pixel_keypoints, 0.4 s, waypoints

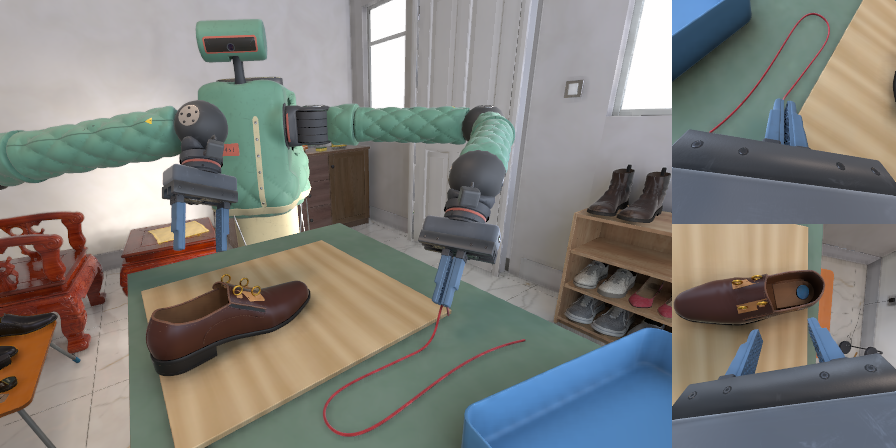R -221 32 546, 7 98 -20, -67 -10 -74, 60. L 161 110 502, -35 91 -24, -81 -16 56, 3. Base. Camera 344, -5 -95 -32

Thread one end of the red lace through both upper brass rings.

R378442558402539532358534535 L596478451578594466597599471 B500500500
